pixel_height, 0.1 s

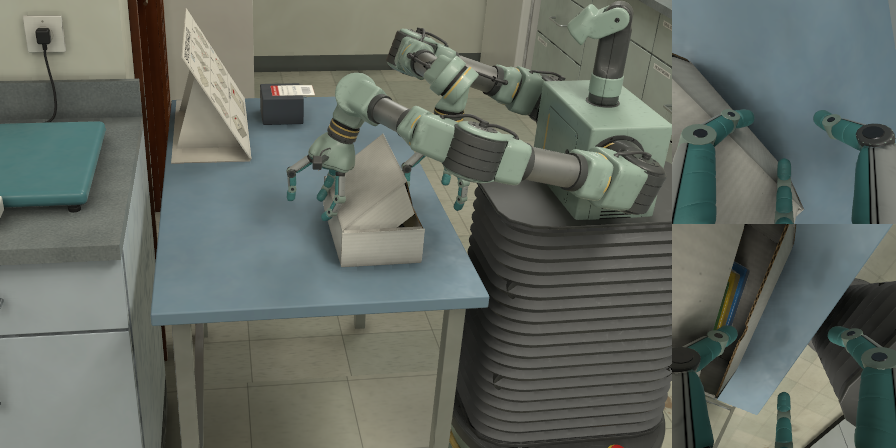R 229 772 1539, -5 100 0, 99 5 11, 112, tips 0 -66 146, 54 32 147, -55 31 146. L -23 787 1509, -34 94 -3, -93 -34 -12, 76, tips 0 46 146, 40 -23 147, -40 -22 147. Base. Camera 867, 1 49 87, 100 -3 0

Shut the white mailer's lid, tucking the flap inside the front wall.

R435189096500500500501t500499500i500500500m500500500 L313201077499501500503t500500500i500500500m500492500 B500500500
